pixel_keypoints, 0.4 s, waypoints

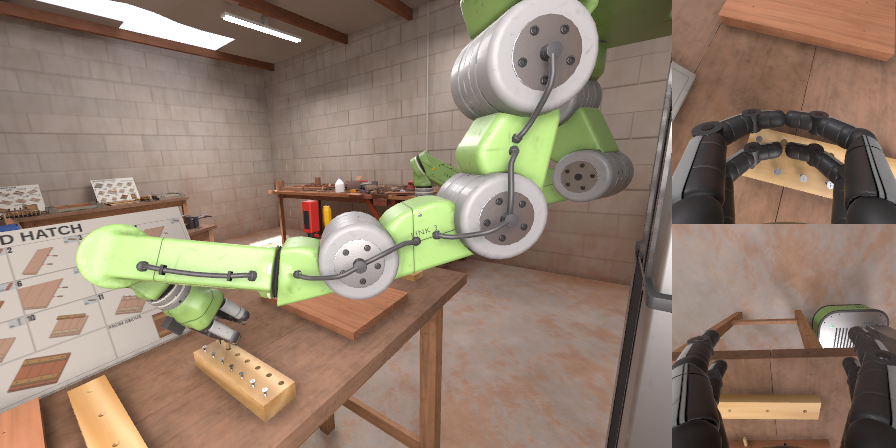R 304 52 1056, 6 98 21, 75 10 -66, 126, tips 18 -74 147, 18 74 147, -18 74 146, -18 -74 146. L -195 198 573, 34 61 71, 88 5 -47, 0, tips 18 7 130, 18 -6 130, -18 -9 131, -18 9 131. Base. Camera 364, -6 -98 -21

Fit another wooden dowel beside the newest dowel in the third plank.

R586470500t500500500i500500500m500501500r500500501 L382574563421625545414623545t500499500i500501500m500504498r500496498 B500500500
